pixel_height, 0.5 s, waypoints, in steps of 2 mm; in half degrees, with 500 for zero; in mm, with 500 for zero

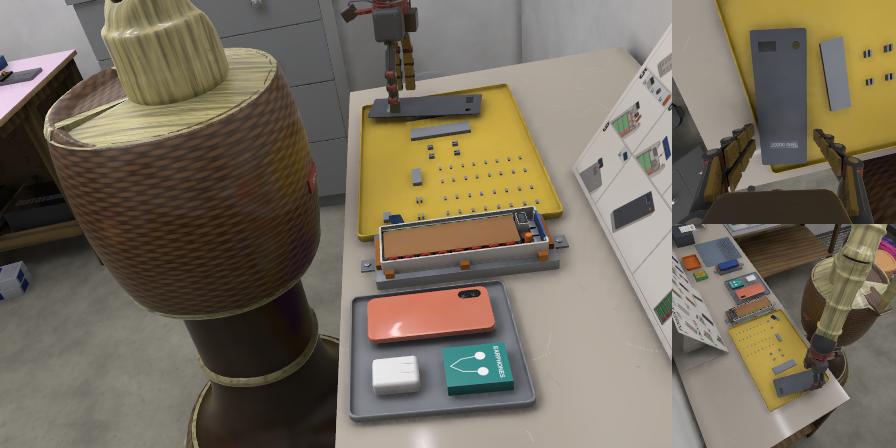R 30 507 1114, -3 100 0, -26 -1 -97, 92. Camera 1314, -11 58 81, 98 19 0

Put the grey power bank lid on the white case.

R399100396500502499500
